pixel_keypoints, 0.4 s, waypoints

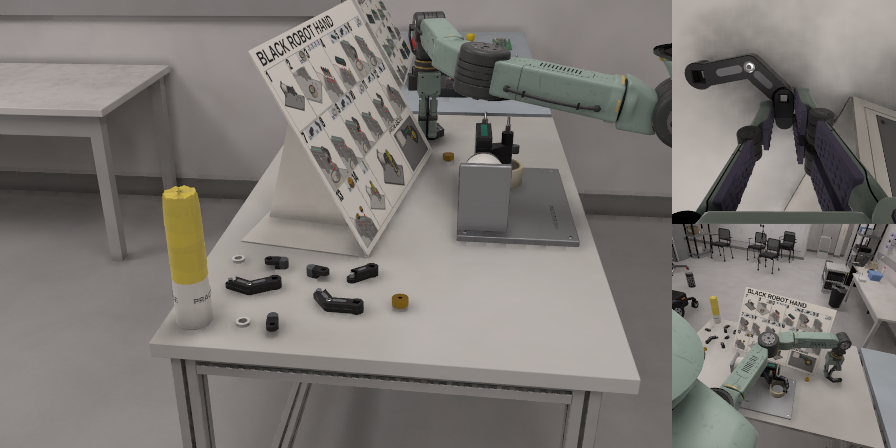R 221 -234 1824, 3 90 43, 2 43 -90, 17. Base. Camera 609, -2 -90 -43

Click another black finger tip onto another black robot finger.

R590288502589358497590361506 B500500500
